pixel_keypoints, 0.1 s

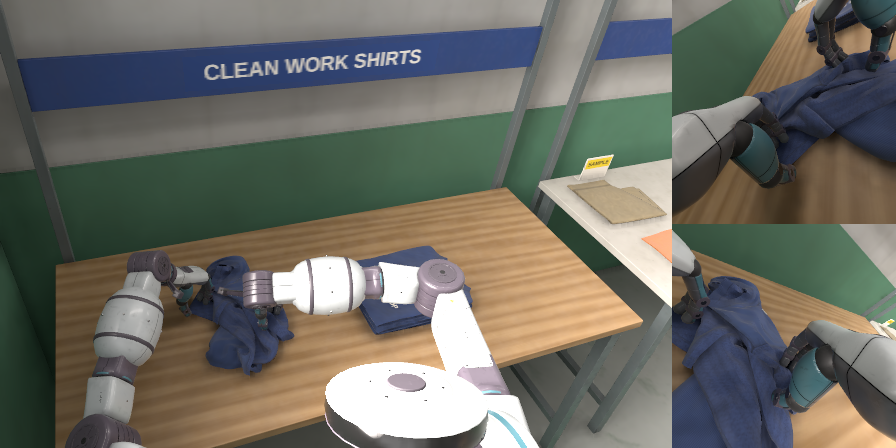R -193 262 1591, -7 79 61, 25 -58 77, 44, tips 22 26 153, 30 90 154, 6 90 154. L -408 235 1632, -8 78 62, -57 48 -67, 43, tips 22 -26 153, 30 -90 154, 6 -90 154. Base. Camera 1262, 8 -78 -62

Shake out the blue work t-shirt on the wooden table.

R432591500429646502434626498t500500500i500500500m500499500 L357575501353628503367611499t500500500i500500500m500500500 B500500500
